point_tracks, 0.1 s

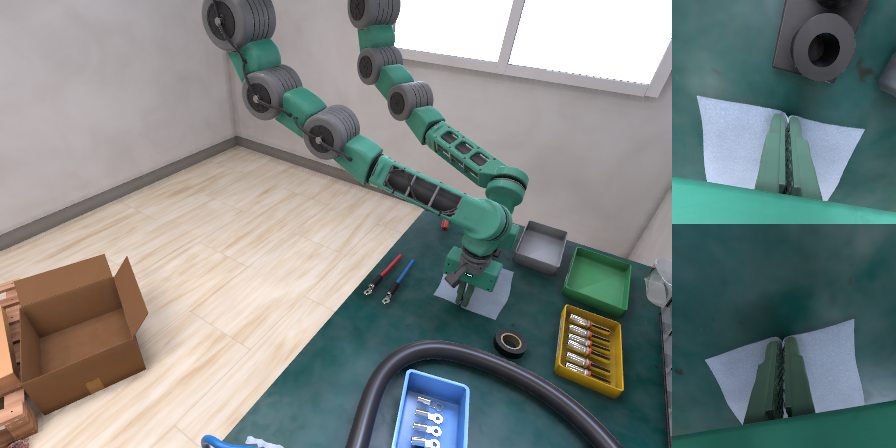R 300 192 918, -2 82 57, -83 -33 44, 5. L 395 112 1039, -3 82 57, 84 33 -44, 2. Base. Camera 1439, 3 -82 -57
0: (471.8, 265.3, 0.849)
1: (465.5, 305.6, 0.912)
2: (455.3, 301.2, 0.923)
10: (492.3, 228.1, 0.971)
11: (484.9, 265.8, 1.034)
12: (476.7, 262.7, 1.044)
base: (0.000, 0.000, 0.000)

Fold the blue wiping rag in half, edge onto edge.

0: (470.6, 265.7, 0.851)
1: (467.4, 307.3, 0.911)
2: (450.7, 300.0, 0.929)
10: (491.0, 228.8, 0.975)
11: (483.1, 266.0, 1.039)
12: (475.8, 263.2, 1.048)
